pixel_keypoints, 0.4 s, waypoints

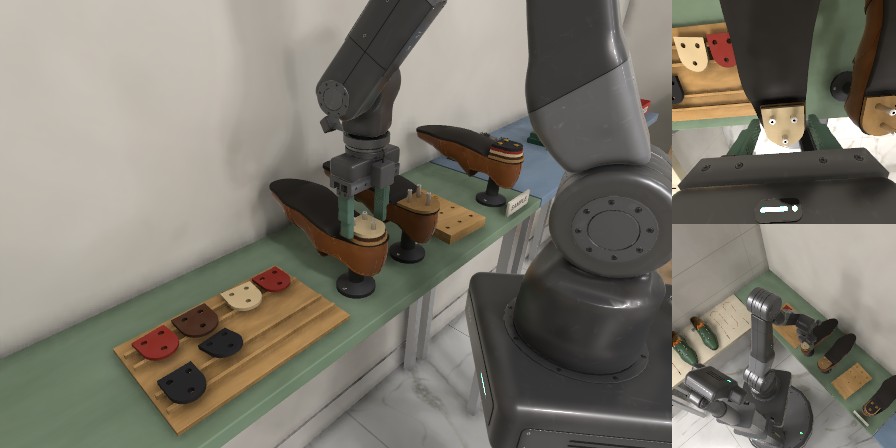R 46 -5 754, 1 86 50, 71 -36 60, 69. Camera 519, 0 -86 -50

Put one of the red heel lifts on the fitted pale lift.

R516336458492457468537437454
